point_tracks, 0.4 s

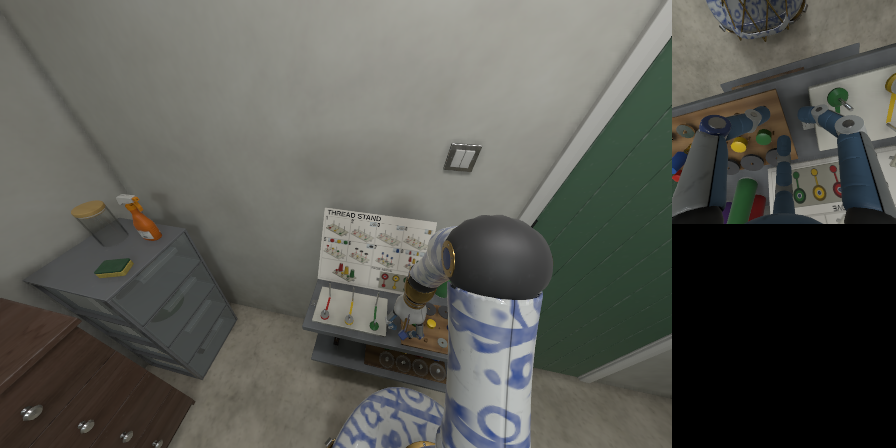R 213 324 711, -1 77 64, -53 -55 65, 37, tips 0 -27 147, 23 13 146, -23 13 146. Base. Camera 784, 0 -76 -65
0: (410.6, 304.8, 0.634)
1: (408.7, 332.7, 0.693)
2: (395.7, 317.6, 0.730)
3: (0.000, -0.027, 0.147)
4: (0.023, 0.013, 0.146)
5: (-0.023, 0.013, 0.146)
base: (0.000, 0.000, 0.000)

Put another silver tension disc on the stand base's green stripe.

0: (446.3, 312.6, 0.624)
1: (441.9, 339.8, 0.684)
2: (426.0, 324.8, 0.719)
4: (0.023, 0.014, 0.146)
5: (-0.023, 0.014, 0.146)
